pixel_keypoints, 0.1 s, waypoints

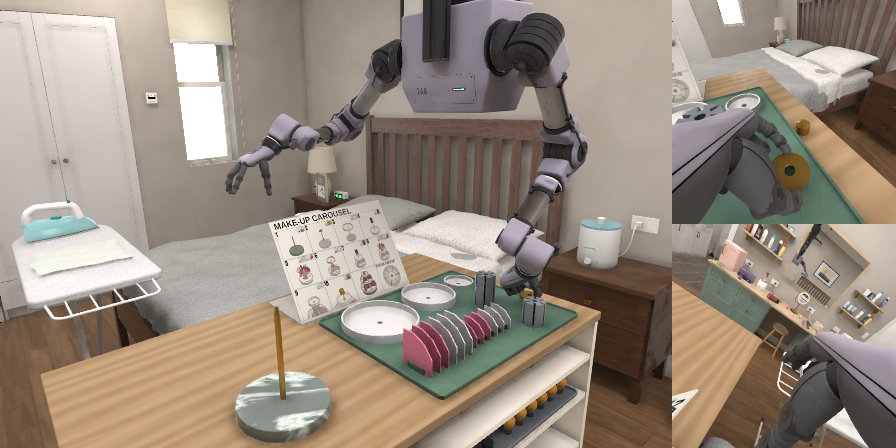R -252 -98 1369, -10 98 14, -83 -1 -56, 96, tips 15 -12 123, 26 105 124, 5 106 125, -16 106 122, -40 102 103. L 546 199 1311, 49 77 42, 48 16 -86, 29, tips 14 -16 124, 23 -76 126, 5 -45 63, -12 -42 56, -28 -40 51. Base. Camera 603, -4 -96 -26

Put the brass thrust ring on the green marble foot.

R418389500432451500396448500 L668533447686581462674578450t503486498i499513497m500500500r500500500l500500500 B500500500
